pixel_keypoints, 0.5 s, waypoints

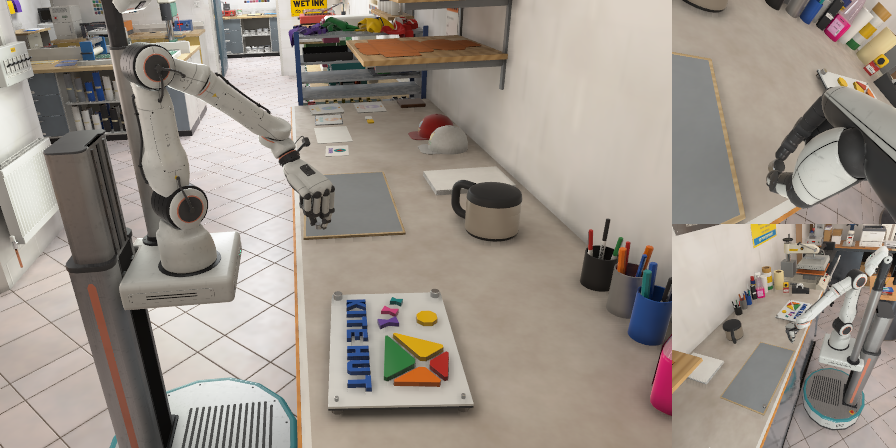R -51 -7 1611, 5 90 43, 76 25 -60, 7, tips 22 45 176, 22 84 179, 9 63 93, -14 59 83, -31 58 75. Base. Camera 764, -4 -90 -43

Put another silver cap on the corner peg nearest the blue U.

R499475389498535391503537394t501507498i501493498m500500500r500500500l500500500 B500500500
